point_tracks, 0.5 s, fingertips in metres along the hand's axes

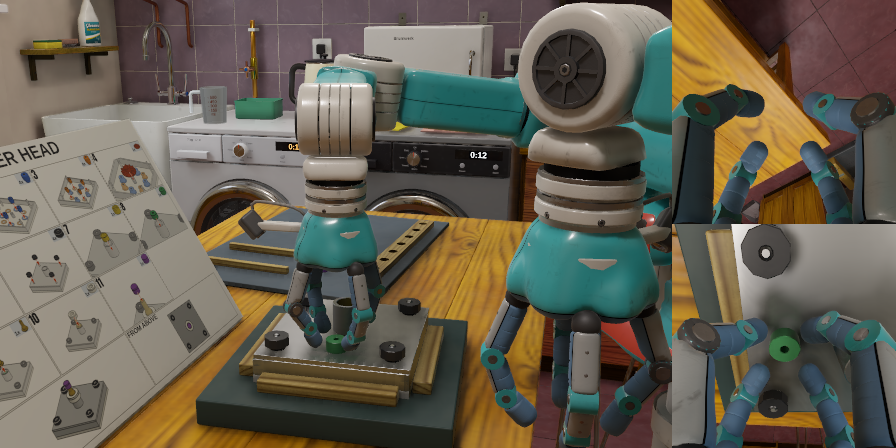R 0 108 725, 0 96 27, 85 -14 50, 34, tips 0 -24 123, 24 0 123, 0 24 123, -24 0 123. L 147 119 452, 0 96 27, 98 5 -20, 38, tips 0 26 123, 26 0 123, 0 -26 123, -26 0 123. Base. Camera 383, -1 -96 -27
0: (335.0, 215.1, 0.692)
1: (312.0, 335.1, 0.711)
2: (357.5, 323.5, 0.738)
3 thumb: (0.000, -0.024, 0.123)
4 index: (0.024, 0.000, 0.123)
5 middle: (0.000, 0.024, 0.123)
6 ring: (-0.024, 0.000, 0.123)
10: (584.5, 228.4, 0.419)
11: (616.0, 415.4, 0.446)
12: (520.3, 406.0, 0.457)
13 thumb: (0.000, 0.026, 0.123)
14 index: (0.026, 0.000, 0.123)
15 middle: (0.000, -0.026, 0.123)
16 ring: (-0.026, 0.000, 0.123)
base: (0.000, 0.000, 0.000)

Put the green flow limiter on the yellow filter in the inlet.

0: (335.1, 199.6, 0.688)
1: (311.9, 320.6, 0.707)
2: (357.9, 309.5, 0.734)
3 thumb: (0.000, -0.023, 0.123)
4 index: (0.023, 0.000, 0.123)
10: (584.5, 228.4, 0.419)
11: (616.6, 415.4, 0.446)
12: (519.5, 405.9, 0.458)
15 middle: (0.000, -0.025, 0.123)
16 ring: (-0.025, 0.000, 0.122)
